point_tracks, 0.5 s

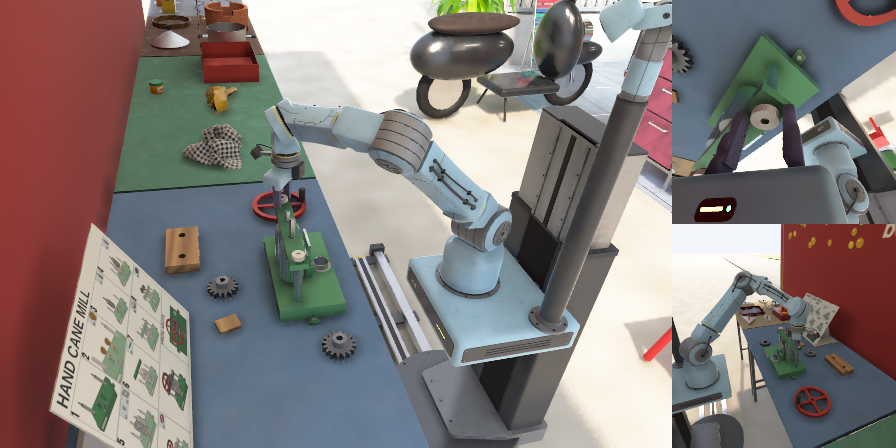R -123 -73 1303, -5 82 57, 38 -51 77, 40. Base. Camera 1650, 5 -82 -57
0: (284.9, 149.4, 1.235)
1: (279.5, 199.2, 1.280)
2: (290.6, 187.6, 1.327)
base: (0.000, 0.000, 0.000)

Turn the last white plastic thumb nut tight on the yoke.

0: (275.3, 149.7, 1.230)
1: (284.1, 198.5, 1.283)
2: (268.5, 188.3, 1.317)
